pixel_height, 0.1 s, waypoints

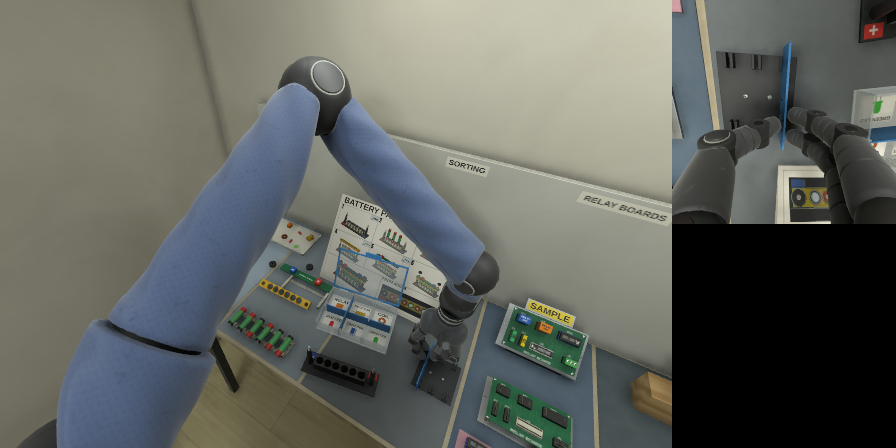R 260 802 410, -5 100 2, -85 -5 52, 7, tips 0 -15 176, 15 14 178, -15 14 178. Base. Camera 845, 1 65 76, 100 -1 0

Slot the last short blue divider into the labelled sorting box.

R429352040500499500499t500501500i500500500m500500500 B500500500
